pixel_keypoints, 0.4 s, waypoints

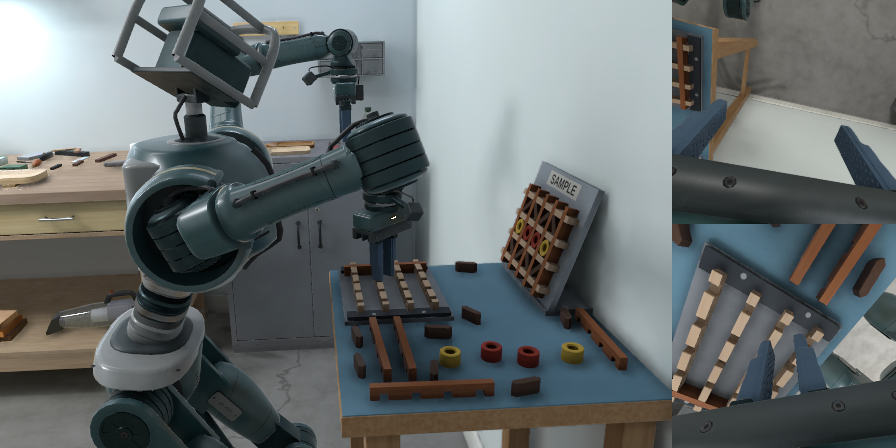R 86 86 1083, 3 95 30, -69 24 -68, 21. L 23 -219 1429, 3 96 29, -4 -29 96, 110. Base. Camera 491, -3 -96 -29

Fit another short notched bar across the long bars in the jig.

R544506389557606386534613398 L507287500507358500510369500 B500500500
